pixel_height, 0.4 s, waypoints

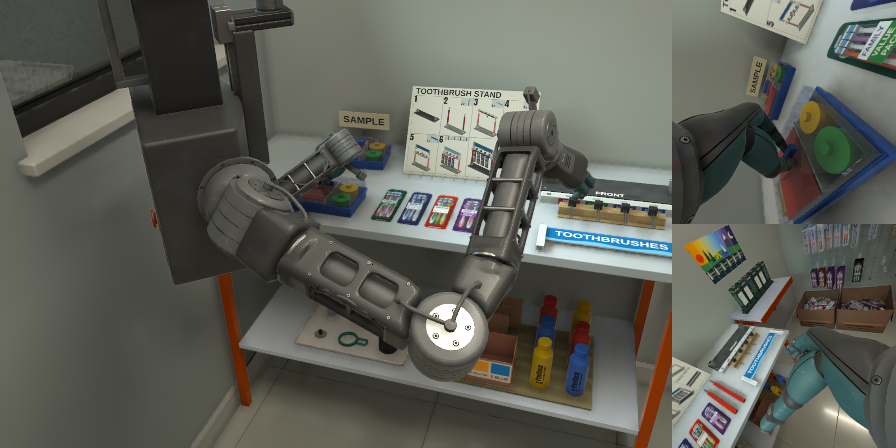R 362 530 1051, -8 64 76, 95 27 -13, 96, tips 15 -12 123, 21 106 124, 4 106 125, -13 107 122. L -69 800 1609, -53 81 26, -38 5 -92, 1, tips 13 -35 124, 16 -56 125, 7 -45 63, -10 -44 55. Base. Camera 871, -3 51 86, 100 6 0

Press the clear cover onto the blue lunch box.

R547173341500500500500 L326178077497501501499t503486495i502512496m500500500r500500500 B500500500
